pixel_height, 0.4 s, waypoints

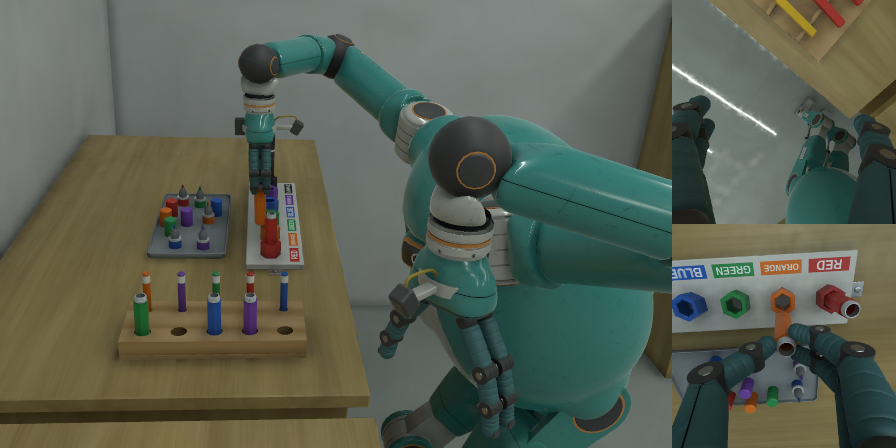R -120 524 1356, 3 100 -2, 9 -2 -100, 10, tips 0 -15 145, 12 12 146, -12 13 146. L 128 439 618, 0 100 0, -65 0 76, 126, tips 0 75 145, 12 -74 147, -12 -74 147. Base. Camera 653, 2 40 91, 100 -5 0

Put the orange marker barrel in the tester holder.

R264183130498495500490t500511496i500492497m500491497 L439378215 B500500500
